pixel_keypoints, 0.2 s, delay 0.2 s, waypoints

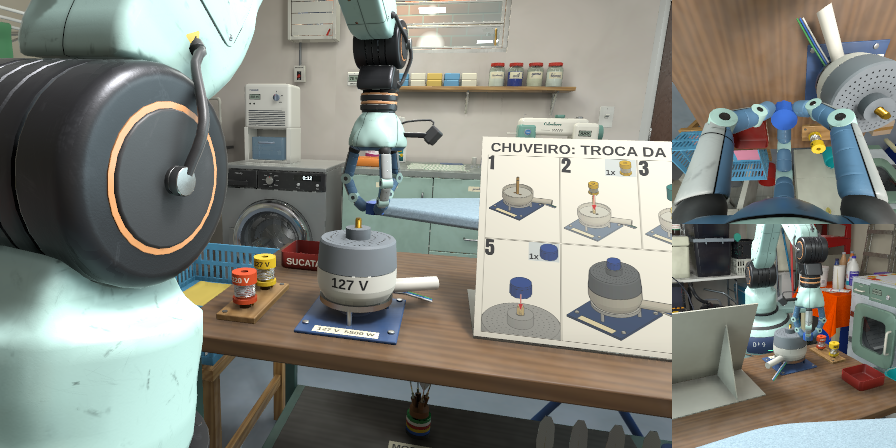R 65 -34 772, -2 98 21, -73 13 -68, 23, tips 0 -19 146, 17 9 146, -17 10 146. Base. Camera 1079, 2 -98 -21

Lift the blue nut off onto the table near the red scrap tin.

R546401612549495601538498617t500517492i477488487m523486486 B500500500
